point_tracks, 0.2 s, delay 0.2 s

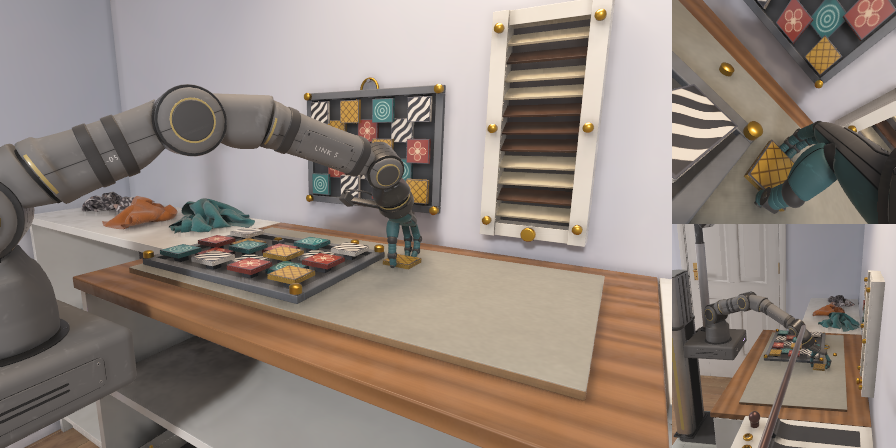R 130 65 867, 2 98 21, 59 -18 79, 54, tips 13 4 105, 17 70 105, 3 71 105. Base. Camera 270, -1 -98 -21
0: (402.2, 195.8, 0.841)
1: (392.0, 260.9, 0.838)
2: (409.8, 251.9, 0.896)
3: (0.013, 0.004, 0.105)
4: (0.017, 0.070, 0.105)
5: (0.003, 0.071, 0.105)
base: (0.000, 0.000, 0.000)

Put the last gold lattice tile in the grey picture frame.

0: (402.2, 195.1, 0.840)
1: (394.1, 259.1, 0.844)
2: (407.8, 252.2, 0.888)
3: (0.014, 0.020, 0.103)
4: (0.018, 0.060, 0.104)
5: (0.003, 0.065, 0.104)
